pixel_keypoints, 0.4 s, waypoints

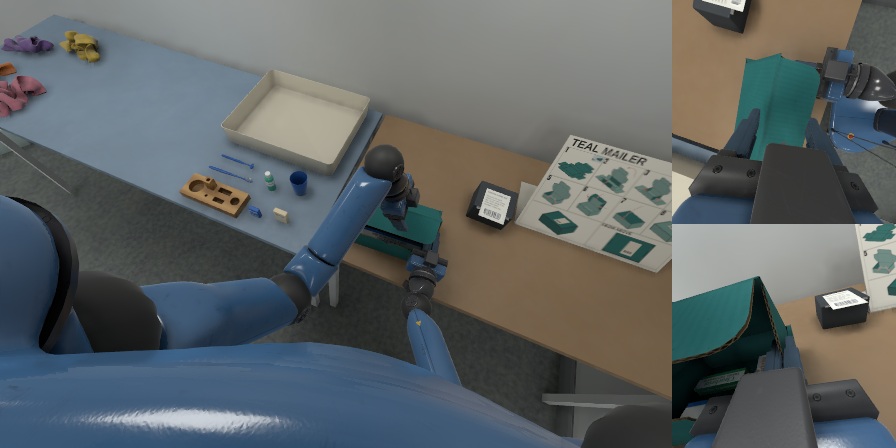R 279 37 859, 36 -77 53, 93 36 -12, 6. L 177 -25 760, 38 40 84, -31 90 -29, 66. Base. Camera 1671, 0 -49 -87

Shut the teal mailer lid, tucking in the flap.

R587571500592516500598519501 L556448543562505537571461535 B500500500
